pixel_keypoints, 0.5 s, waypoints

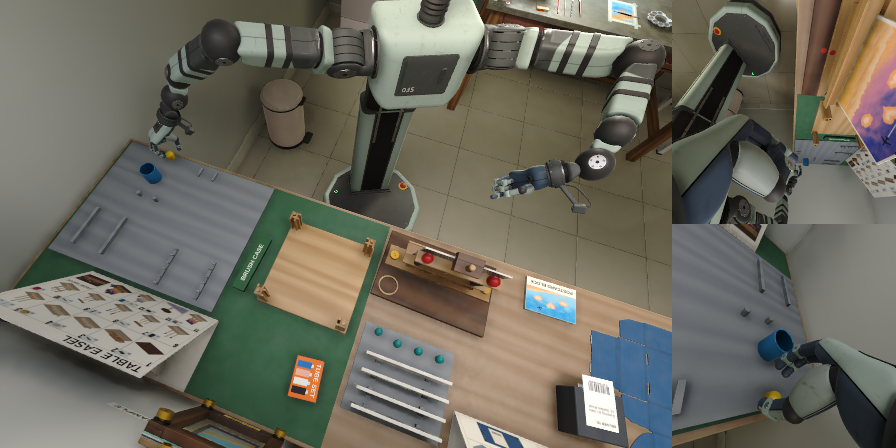R -541 -240 1050, -1 40 91, -89 41 -19, 38, tips 13 14 104, 20 65 105, 5 64 105, -8 34 56. L 380 -68 767, -93 35 -13, 18 13 -98, 0, tips 18 -37 68, 14 -40 105, 5 -37 63, -8 -34 56. Base. Camera 962, 3 -42 -91

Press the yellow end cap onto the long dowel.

R310342534339375531318384529t500500500i500499500m500501500r500500500 L699432500660456500654456500t500500500i500500500m500500500r500500501 B500500500
